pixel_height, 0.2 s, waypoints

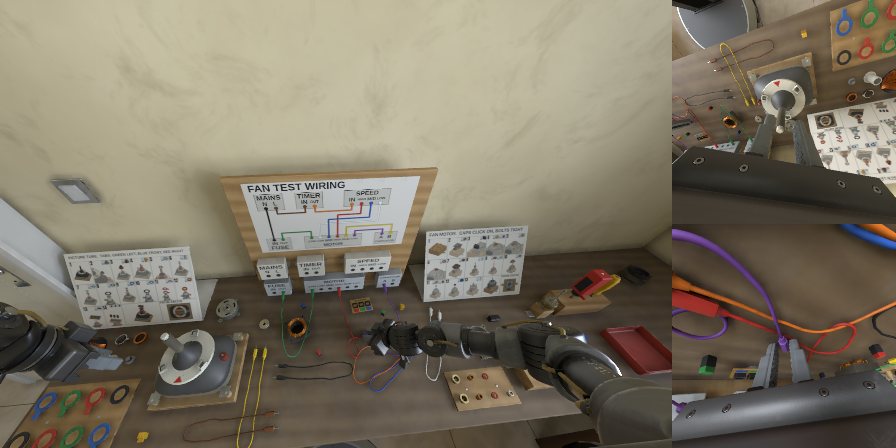R 118 846 340, -44 81 38, -66 0 -75, 17. L -468 513 158, 9 98 18, -91 1 41, 28. Base. Camera 865, 0 67 75, 100 0 0

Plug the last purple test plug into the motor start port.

R367334016500500499483 L107358352 B500500500
